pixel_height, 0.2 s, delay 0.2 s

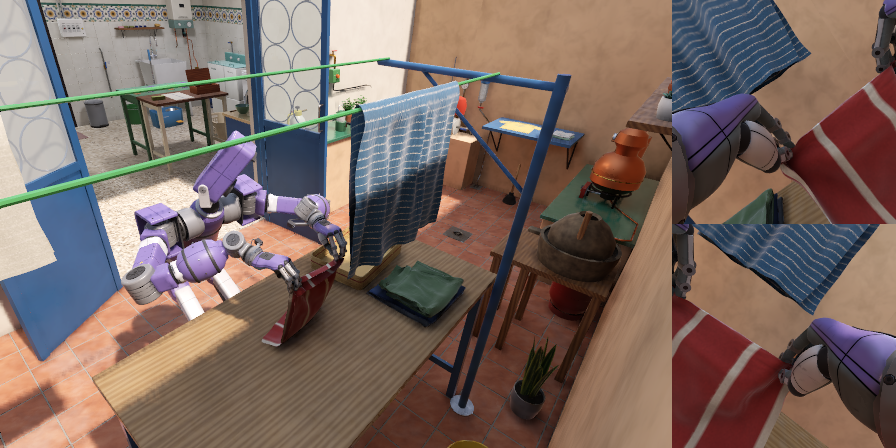R -101 754 928, 55 78 -29, 70 -62 -36, 0, tips 14 51 119, 23 61 126, 4 60 126, -12 52 122. L 27 750 1082, 38 79 -49, -48 62 62, 0, tips 16 -47 121, 23 -56 126, 3 -54 124, -12 -48 122. Base. Camera 995, 2 50 87, 100 -4 0

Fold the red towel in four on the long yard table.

R299293221502495501500t506524485i497474488m501486493r500500500 L339261231502495501500t505469481i496525487m501511495r500500500 B500500500
